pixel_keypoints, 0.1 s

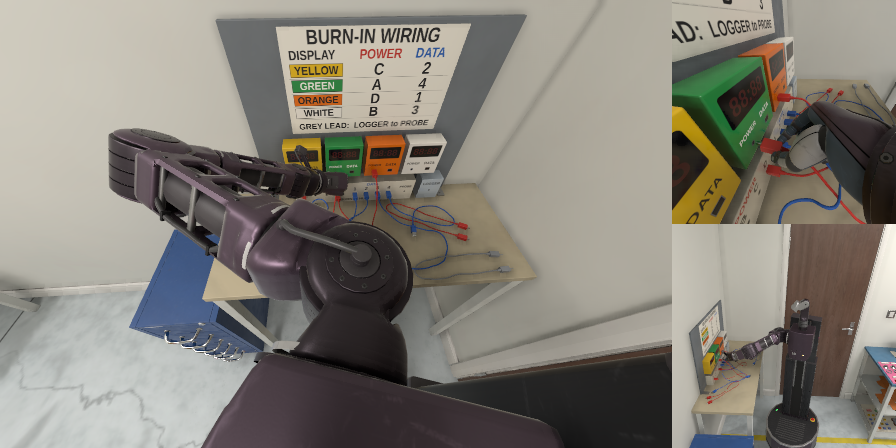R 2 -134 693, 0 -13 99, 100 1 0, 5, tips 11 27 104, 13 50 105, 5 38 52, -9 35 47, -18 35 43. Base. Head -78 52. Camera 606, 0 -61 -79

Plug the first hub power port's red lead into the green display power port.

R500425498498434499503433499t502512497i501489497m500500500r500500500l501499501 B500500500
